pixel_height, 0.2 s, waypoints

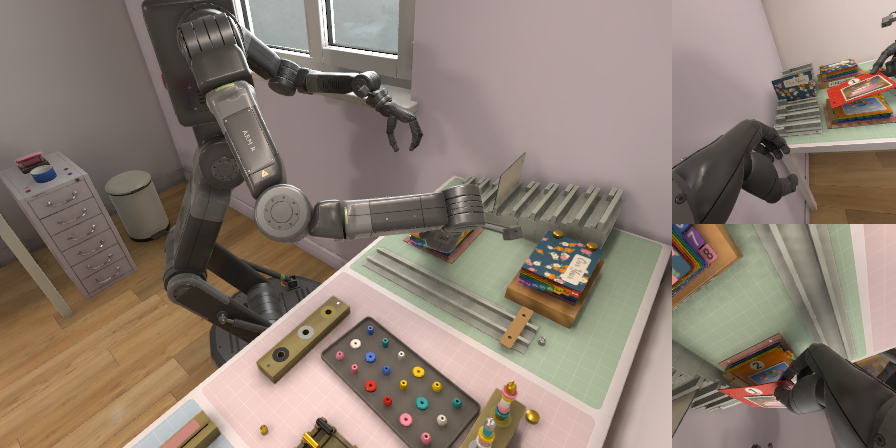R 220 543 698, 26 26 93, -33 93 -16, 0, tips 16 41 123, 17 53 125, 6 45 63, -10 43 56, -22 42 51. L 170 528 1061, 5 93 -37, -94 18 30, 31, tips 15 -24 124, 21 -70 125, 4 -69 125, -12 -70 122, -28 -72 109. Base. Camera 644, -4 60 80, 100 7 0

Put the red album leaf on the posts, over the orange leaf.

R448222098500500501500t502510496i501490496m500500500r500500500l500500500 L403146116i500500500m500500500l500500500 B500500500
